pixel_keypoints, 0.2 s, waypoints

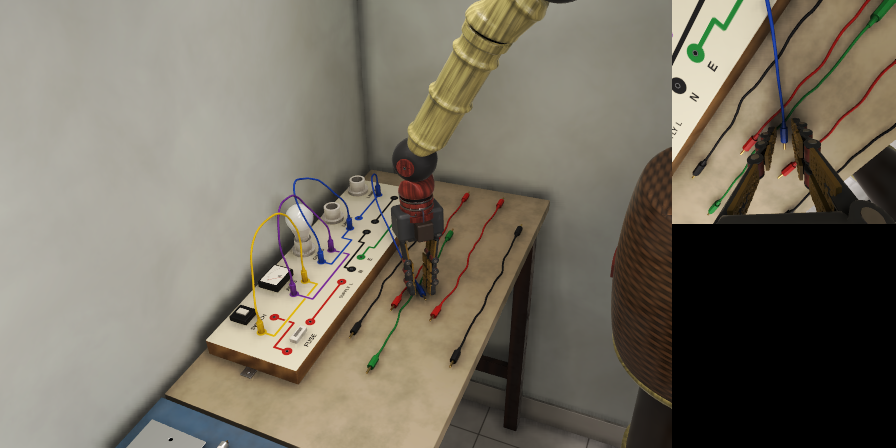R 171 120 1342, 10 86 50, 97 -20 16, 25. Base. Camera 878, -9 -83 -55

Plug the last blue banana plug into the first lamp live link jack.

R580512500577588502587585499 B500500500
